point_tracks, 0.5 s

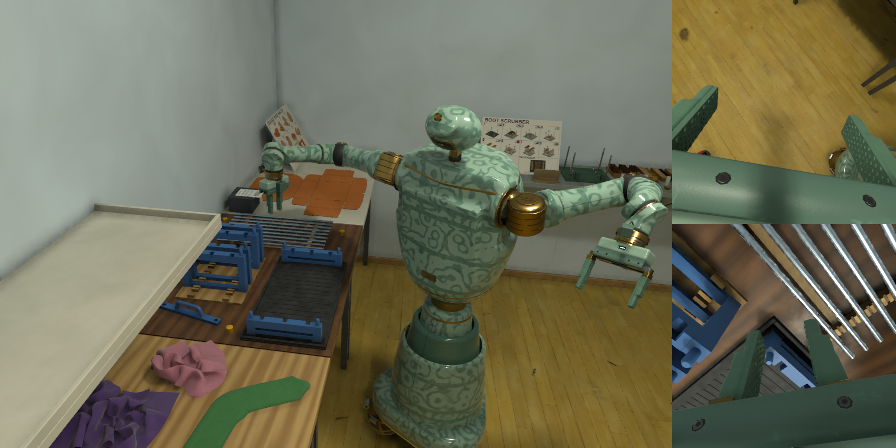R -229 -58 1910, -2 91 41, 61 -32 73, 36. L 618 158 1167, -46 89 -5, -57 -25 79, 110. Base. Camera 1004, 2 -89 -46
0: (273.0, 177.1, 1.860)
1: (268.7, 209.6, 1.890)
2: (279.1, 205.3, 1.930)
10: (626.9, 245.2, 1.173)
11: (577.9, 282.3, 1.218)
12: (633.8, 302.2, 1.116)
base: (0.000, 0.000, 0.000)

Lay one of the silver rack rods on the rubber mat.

0: (277.7, 179.1, 1.985)
1: (275.1, 209.8, 2.014)
2: (282.0, 204.8, 2.060)
10: (626.8, 245.3, 1.173)
11: (577.8, 282.4, 1.218)
12: (633.7, 302.4, 1.116)
